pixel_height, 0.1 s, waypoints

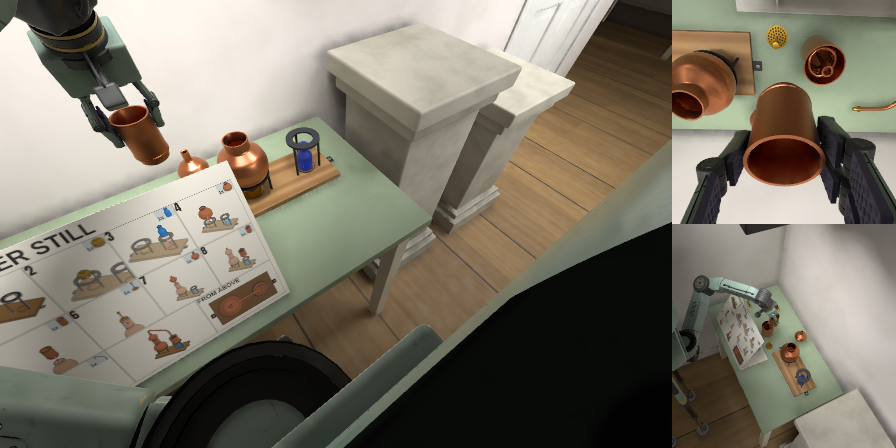R -326 273 403, -20 94 27, -81 0 -59, 56. Base. Camera 587, 0 81 59, 100 0 0

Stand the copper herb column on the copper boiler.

R153118306500493499491 B500500500
